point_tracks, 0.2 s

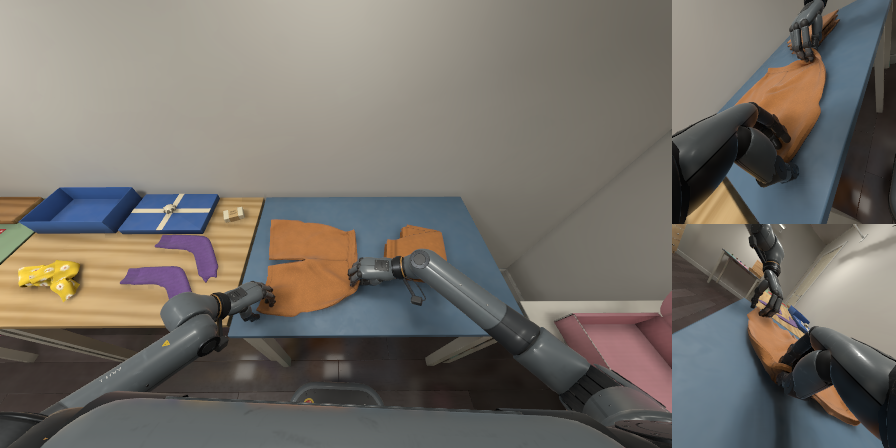R 65 185 703, -41 53 74, -90 -38 -22, 0, tips 17 44 121, 24 56 125, 6 55 124, -13 48 121. L -214 248 656, 12 63 77, -61 66 -44, 32, tips 17 -22 124, 26 -70 125, 6 -70 125, -15 -69 121. Base. Head 2 50. Camera 1461, 0 -64 -77
0: (376.5, 266.9, 0.615)
1: (358.4, 282.8, 0.706)
2: (352.9, 280.7, 0.701)
3: (0.017, 0.044, 0.121)
4: (0.024, 0.056, 0.125)
5: (0.006, 0.055, 0.124)
6: (-0.013, 0.048, 0.121)
10: (244.1, 291.6, 0.563)
11: (255.0, 315.2, 0.644)
12: (268.3, 300.5, 0.667)
13: (0.017, -0.022, 0.124)
14: (0.026, -0.070, 0.125)
15: (0.006, -0.070, 0.125)
16: (-0.015, -0.069, 0.121)
base: (0.000, 0.000, 0.000)
head: (0.034, 0.872)

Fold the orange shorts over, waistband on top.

0: (376.5, 267.0, 0.615)
1: (358.4, 282.9, 0.706)
2: (352.9, 280.8, 0.702)
3: (0.021, 0.069, 0.108)
4: (0.022, 0.037, 0.116)
5: (0.006, 0.044, 0.119)
6: (-0.013, 0.049, 0.121)
10: (244.1, 291.6, 0.563)
11: (256.0, 314.0, 0.646)
12: (267.4, 301.6, 0.665)
13: (0.017, -0.027, 0.124)
14: (0.026, -0.066, 0.125)
15: (0.006, -0.065, 0.125)
16: (-0.015, -0.064, 0.121)
